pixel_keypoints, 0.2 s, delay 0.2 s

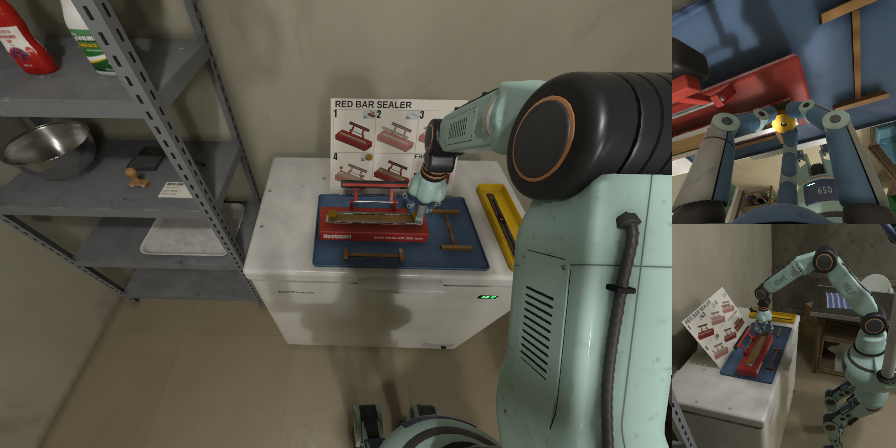R 232 -28 748, 0 61 79, 62 62 -48, 20, tips 0 -18 146, 17 1 145, -11 16 146. Base. Head 0 52. Camera 665, 0 -62 -79

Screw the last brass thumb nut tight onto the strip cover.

R591438499576481494583488504t501509496i486506496m507485494 B500500500
